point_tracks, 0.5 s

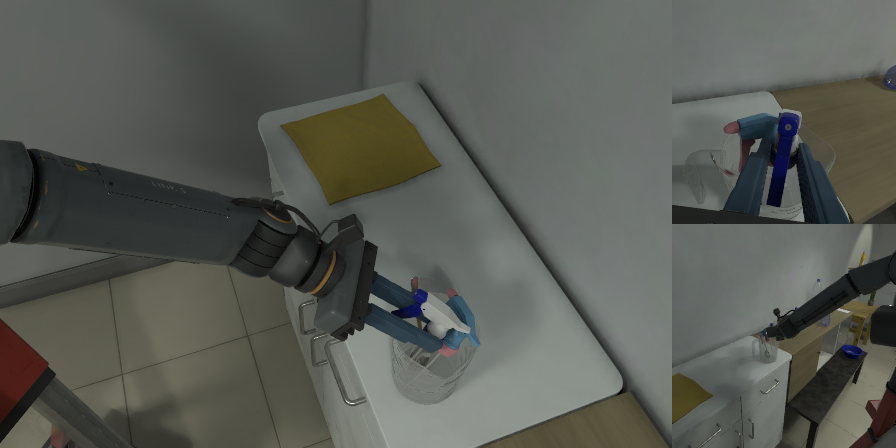R 130 145 799, 82 47 32, -18 74 -64, 29. Camera 869, 0 -62 -78
0: (359.2, 291.1, 0.761)
1: (432.1, 314.2, 0.815)
2: (429.4, 345.5, 0.784)

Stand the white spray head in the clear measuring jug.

0: (359.2, 291.6, 0.761)
1: (432.4, 311.0, 0.819)
2: (429.1, 350.0, 0.779)
